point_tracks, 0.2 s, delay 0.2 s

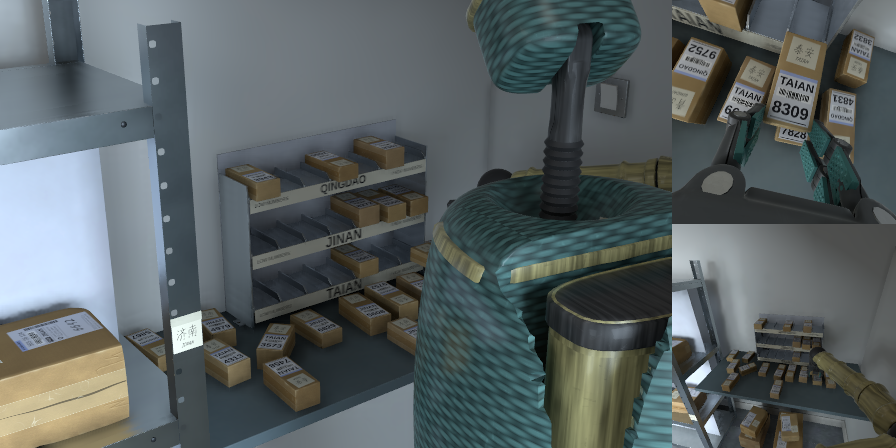R 277 89 2068, -26 70 66, 81 -21 55, 57. Base. Camera 910, -1 -94 -35
0: (477.4, 225.5, 1.988)
1: (445.1, 266.8, 2.047)
2: (470.4, 258.7, 2.089)
base: (0.000, 0.000, 0.000)

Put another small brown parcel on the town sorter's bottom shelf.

0: (448.5, 218.8, 2.061)
1: (419.8, 258.4, 2.123)
2: (441.7, 251.6, 2.159)
base: (0.000, 0.000, -0.001)
